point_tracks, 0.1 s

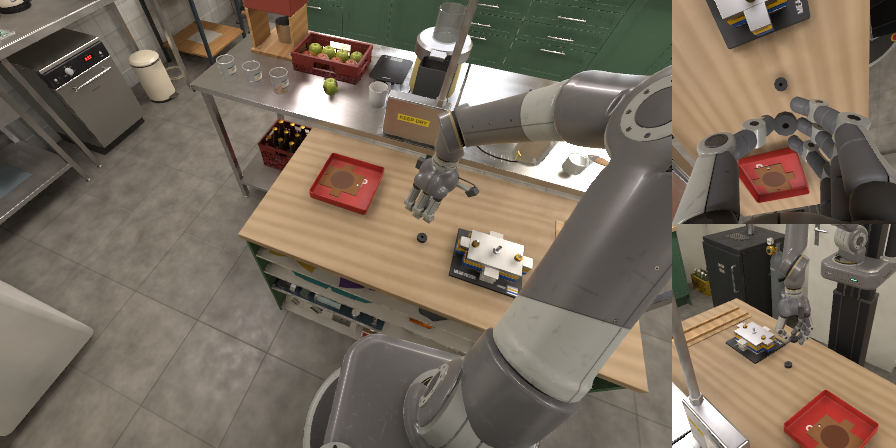R 260 -50 872, 0 55 84, -68 61 -41, 27, tips 0 -24 176, 30 16 176, 0 26 179, -30 17 177. Base. Camera 1729, 0 -55 -83
0: (436.4, 177.7, 0.772)
1: (429.1, 200.9, 0.881)
2: (420.1, 210.5, 0.862)
3: (0.000, -0.024, 0.176)
4: (0.030, 0.016, 0.176)
5: (0.000, 0.026, 0.179)
6: (-0.030, 0.017, 0.177)
base: (0.000, 0.000, 0.000)

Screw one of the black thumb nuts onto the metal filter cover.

0: (456.9, 183.9, 0.760)
1: (445.5, 208.1, 0.867)
2: (439.7, 215.0, 0.854)
3: (0.000, -0.017, 0.173)
4: (0.030, 0.017, 0.176)
5: (0.000, 0.016, 0.176)
6: (-0.030, 0.017, 0.176)
